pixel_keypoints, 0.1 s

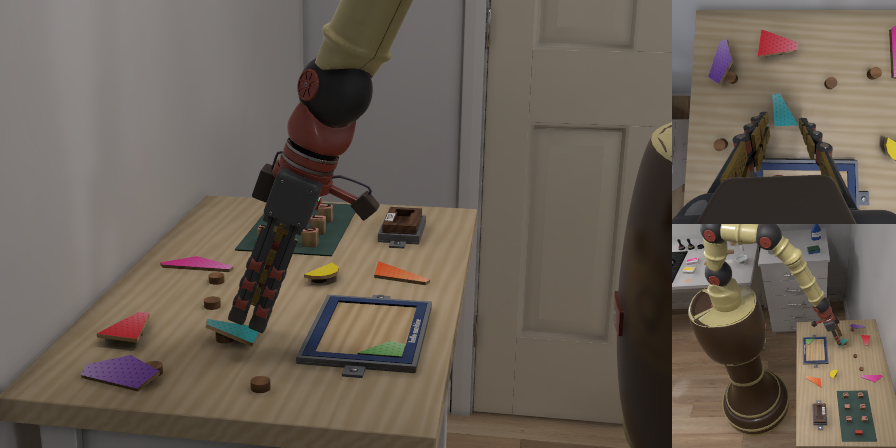R -96 93 1228, -34 87 35, 14 -32 94, 49. Base. Camera 533, -1 -95 -32

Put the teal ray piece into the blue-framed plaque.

R447492503408638503420605503 B500500500
